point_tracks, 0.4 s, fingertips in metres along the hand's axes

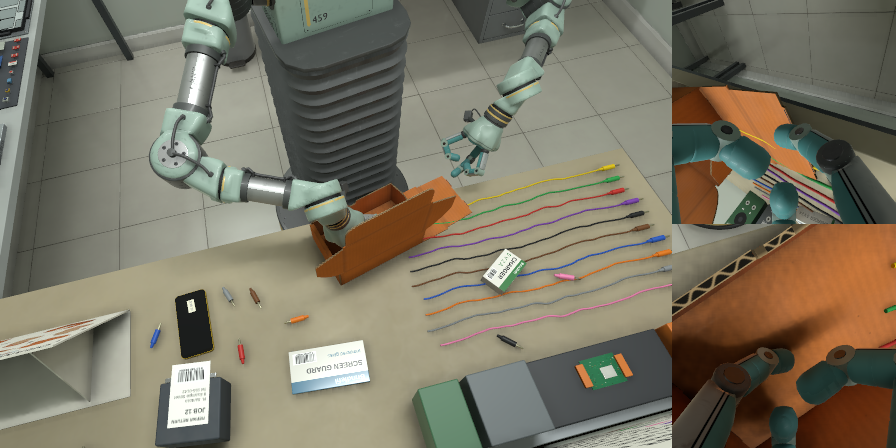R 50 43 1037, 32 37 87, 81 37 -45, 9, tips 0 0 146, 16 9 108, -17 9 108. L 299 -130 1097, -46 73 51, 64 -13 76, 9, tips 0 0 147, 17 -10 108, -16 -9 108. Base. Camera 944, -7 -49 -87
0: (340.7, 222.3, 0.933)
1: (351.1, 238.8, 1.044)
2: (361.5, 243.6, 1.031)
3 thumb: (0.000, 0.000, 0.146)
4 index: (0.016, 0.009, 0.108)
5 middle: (-0.017, 0.009, 0.108)
10: (484.9, 130.9, 1.035)
11: (457.1, 170.8, 1.108)
12: (452.0, 171.3, 1.086)
13 thumb: (0.000, 0.000, 0.147)
14 index: (0.017, -0.010, 0.108)
15 middle: (-0.016, -0.009, 0.108)
base: (0.000, 0.000, 0.000)

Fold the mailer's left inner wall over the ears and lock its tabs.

0: (337.2, 224.7, 0.952)
1: (349.4, 241.3, 1.061)
2: (356.5, 244.6, 1.052)
10: (482.1, 141.9, 1.079)
11: (454.9, 180.1, 1.147)
12: (450.0, 180.2, 1.125)
14 index: (0.016, -0.010, 0.108)
15 middle: (-0.017, -0.009, 0.108)
